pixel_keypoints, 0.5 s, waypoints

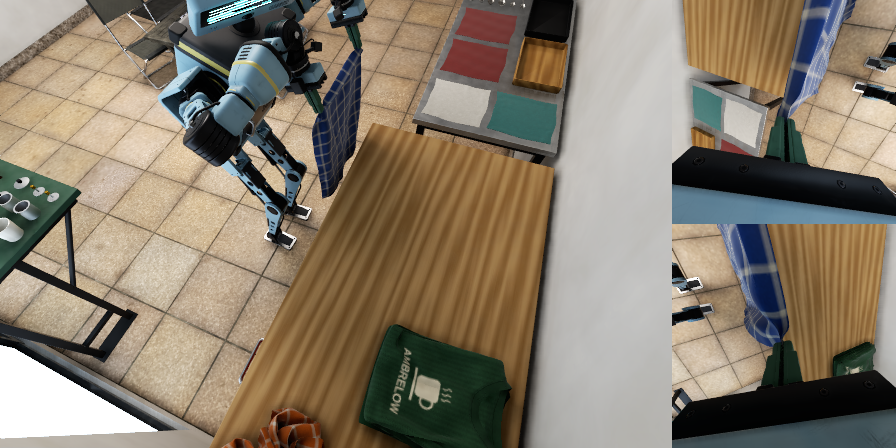R -51 -333 970, 37 58 72, 85 11 -52, 2. L 70 -592 1112, 37 58 73, -85 -11 52, 2. Base. Camera 1852, -5 -51 -86

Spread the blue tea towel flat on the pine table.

R468289536480343535484343541 L511195532518249531521249537 B500500500
